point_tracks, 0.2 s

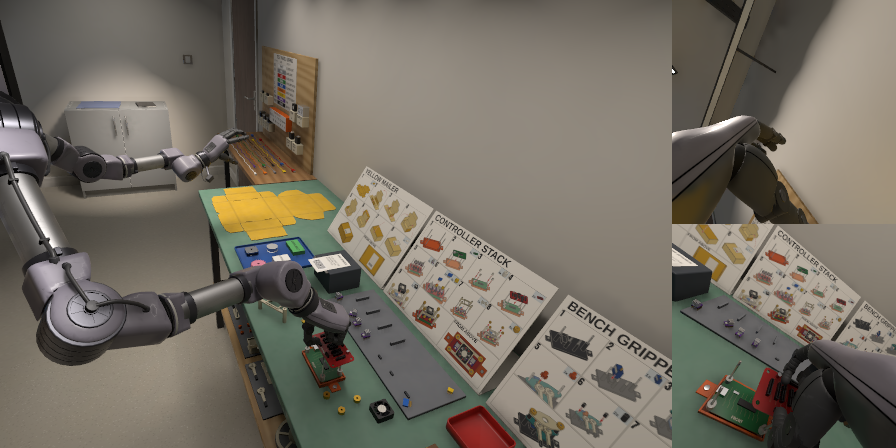R -20 264 875, -6 89 45, 94 -10 31, 18, tips 15 23 109, 23 67 110, 5 45 63, -12 43 56, -28 40 51. L -374 -291 1523, 60 -9 80, -41 82 40, 96, tips 15 12 123, 26 -105 124, 5 -106 125, -16 -106 122, -40 -102 103. Base. Camera 727, 7 -89 -44
0: (328.8, 298.0, 0.820)
1: (318.0, 342.8, 0.869)
2: (334.1, 339.5, 0.881)
3: (0.015, 0.023, 0.109)
4: (0.023, 0.067, 0.110)
5: (0.005, 0.045, 0.063)
6: (-0.012, 0.043, 0.056)
7: (-0.028, 0.040, 0.051)
10: (212.8, 146.2, 1.427)
11: (234.3, 161.3, 1.546)
12: (243.7, 134.7, 1.500)
13: (0.015, 0.012, 0.123)
14: (0.026, -0.105, 0.124)
15: (0.005, -0.106, 0.125)
16: (-0.016, -0.106, 0.122)
17: (-0.040, -0.102, 0.103)
base: (0.000, 0.000, 0.000)

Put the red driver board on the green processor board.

0: (323.4, 289.4, 0.848)
1: (316.4, 332.7, 0.898)
2: (325.7, 330.9, 0.905)
3: (0.016, 0.031, 0.107)
4: (0.023, 0.060, 0.107)
7: (-0.028, 0.041, 0.050)
10: (212.8, 146.2, 1.428)
11: (234.4, 161.3, 1.546)
12: (243.7, 134.7, 1.500)
